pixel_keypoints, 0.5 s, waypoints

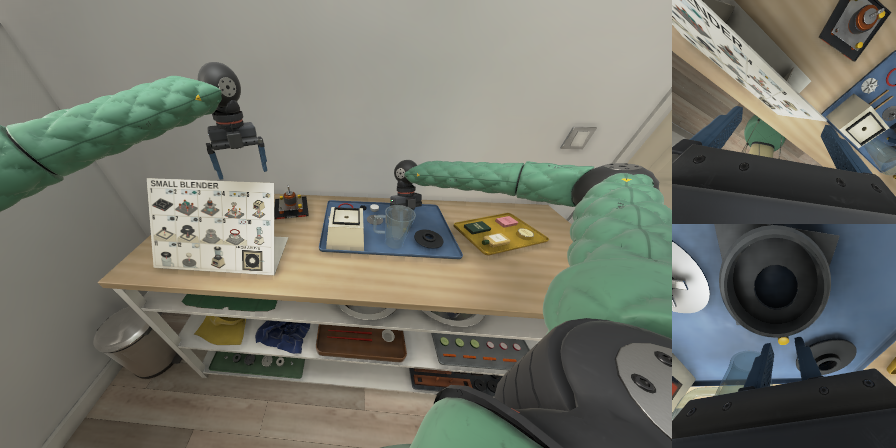R 280 2 902, 9 94 32, 97 -15 19, 31. L -266 -153 641, 0 79 61, 91 -26 34, 110. Base. Camera 595, 0 -79 -62

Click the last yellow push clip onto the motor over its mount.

R567461511561505511573502511 L395353500 B500500500
